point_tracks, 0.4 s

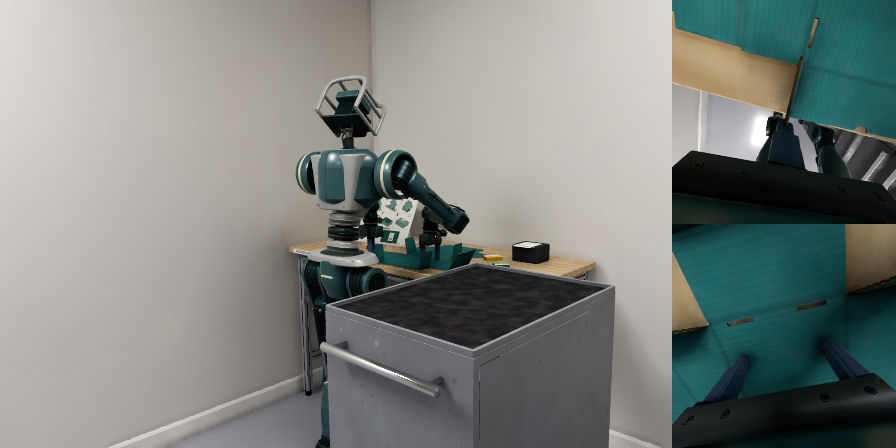R 421 160 2404, 3 99 15, -70 13 -70, 96. L 159 126 2426, 3 99 15, 70 9 -71, 0. Base. Camera 533, -3 -99 -14
0: (429.4, 232.3, 2.386)
1: (436.9, 256.6, 2.445)
2: (421.7, 261.1, 2.364)
10: (369.7, 224.7, 2.408)
11: (371.9, 251.4, 2.419)
12: (368.6, 250.8, 2.433)
base: (0.000, 0.000, 0.000)

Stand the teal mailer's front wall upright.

0: (429.5, 236.3, 2.388)
1: (436.9, 260.5, 2.447)
2: (421.8, 265.2, 2.365)
10: (373.2, 218.2, 2.421)
11: (375.4, 244.7, 2.432)
12: (372.1, 244.2, 2.446)
base: (0.000, 0.000, -0.001)
